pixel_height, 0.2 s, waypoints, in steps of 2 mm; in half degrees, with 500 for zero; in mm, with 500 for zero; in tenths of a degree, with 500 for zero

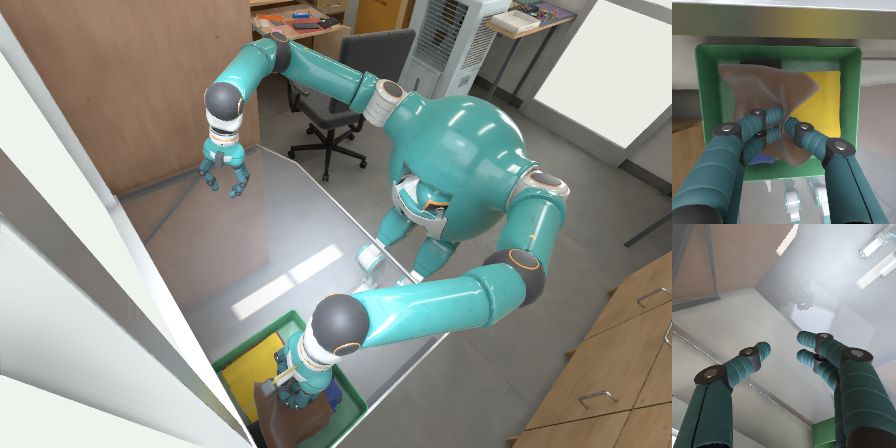R -208 605 570, -13 99 -6, 99 13 -7, 29, tips 0 -24 146, 12 22 146, -12 22 147. L -10 615 126, -27 96 -11, -58 -7 81, 0, tips 0 8 145, 12 -9 147, -12 -8 146. Base. Camera 1574, 9 78 62, 99 -12 0

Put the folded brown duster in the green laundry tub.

R224187485500500500499t500500500i500501500m500500500 L282378476t500477487i500518491m500517492 B500500500
